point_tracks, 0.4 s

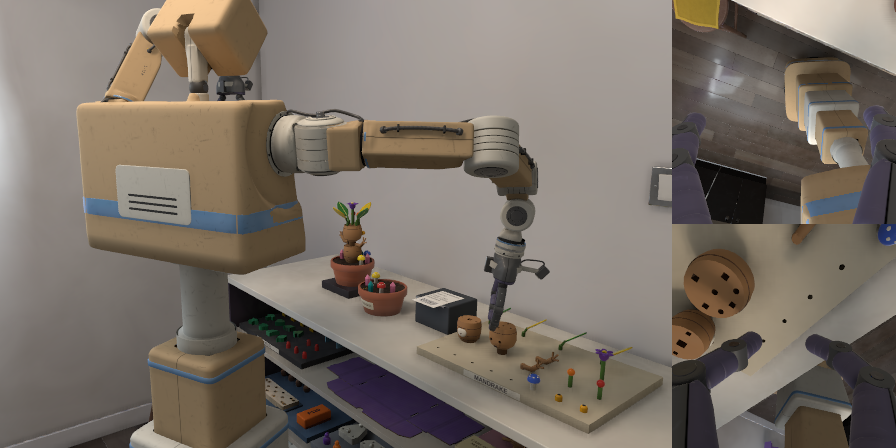R 334 203 1199, -15 96 25, -22 21 -95, 35, tips 0 -26 146, 0 26 146. L -292 -265 1583, 0 98 20, 87 10 -49, 126, tips 0 75 146, 0 -74 147. Base. Camera 565, -1 -98 -20
0: (504.3, 265.6, 1.169)
1: (491.2, 313.7, 1.225)
2: (492.4, 323.4, 1.173)
3: (0.000, -0.026, 0.146)
4: (0.000, 0.026, 0.146)
10: (229.5, 84.9, 1.558)
11: (251.9, 129.2, 1.547)
12: (211.5, 128.4, 1.618)
13: (0.000, 0.075, 0.146)
14: (0.000, -0.074, 0.147)
base: (0.000, 0.000, 0.000)

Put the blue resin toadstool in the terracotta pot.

0: (546.8, 287.1, 1.085)
1: (524.4, 339.0, 1.134)
2: (537.1, 350.6, 1.080)
4: (0.000, 0.025, 0.147)
10: (229.5, 84.8, 1.558)
11: (251.9, 129.1, 1.547)
12: (211.6, 128.3, 1.618)
